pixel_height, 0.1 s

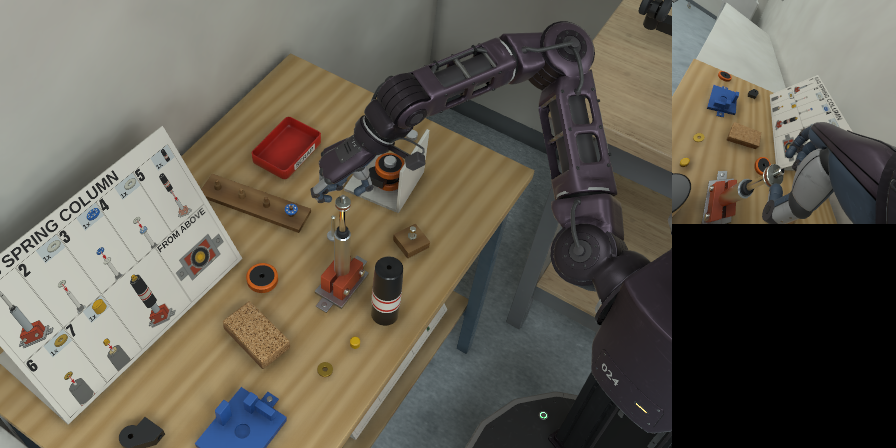R 10 1028 810, 0 100 0, -96 0 -30, 23, tips 14 14 91, 14 63 92, 5 37 63, -8 34 55, -18 33 50. Base. Camera 1283, 0 80 59, 100 0 0

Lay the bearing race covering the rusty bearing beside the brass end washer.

R341199250500500500496t500503499i501496499m501500499r500500499l500500500 B500500500
